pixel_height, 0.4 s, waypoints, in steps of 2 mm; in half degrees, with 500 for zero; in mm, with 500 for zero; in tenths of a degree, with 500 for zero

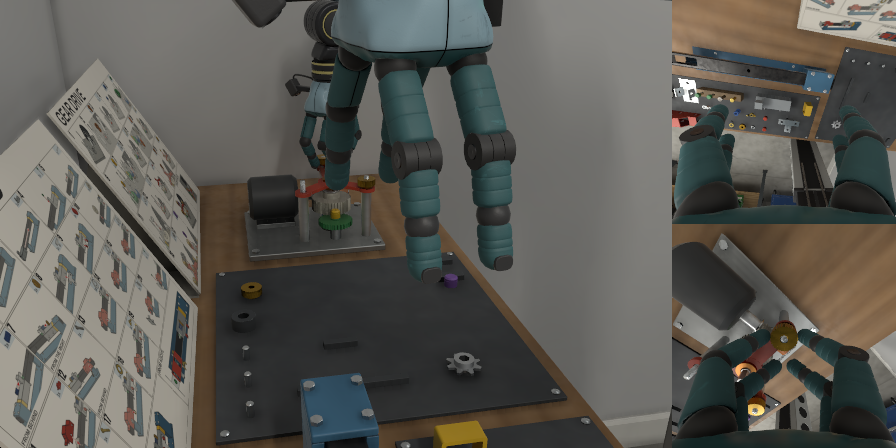R -13 327 1051, 0 100 0, 60 0 80, 27, tips 19 -21 131, 19 22 131, -19 11 128, -19 -10 128. L 36 130 338, 0 100 0, -31 0 95, 112, tips 19 66 131, 19 -66 131, -19 -66 131, -19 66 131. Base. Camera 1286, -1 39 92, 100 2 0

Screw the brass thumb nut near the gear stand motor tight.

R332154480500382501502t500500500i500501500m500511502r500490502 L404200578 B500500500
